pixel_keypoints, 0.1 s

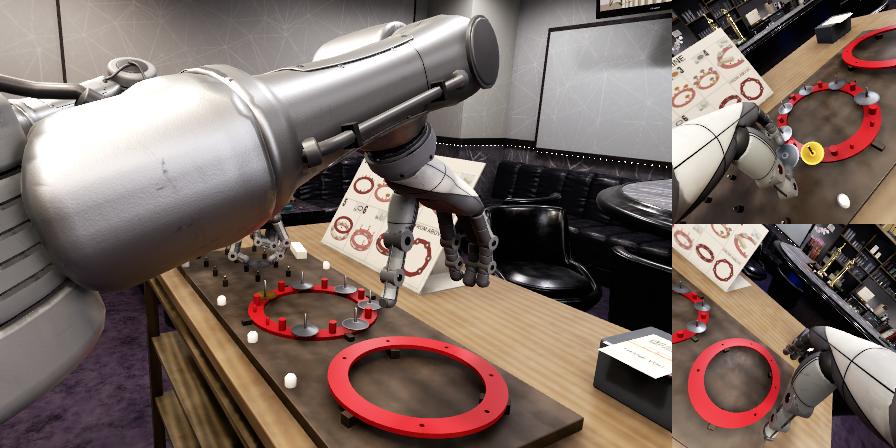R 97 62 538, -3 97 24, 80 -12 58, 104, tips 9 -10 133, 25 112 135, 7 113 135, -11 113 131. L -145 73 936, 0 99 11, -97 2 -22, 20, tips 16 -25 122, 18 -74 124, 7 -48 71, -11 -46 63. Camera 376, 3 -97 -24

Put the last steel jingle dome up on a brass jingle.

R596420500546601500625569500 L426471471421570473434568470t500494499i501504499m500500500r500500500
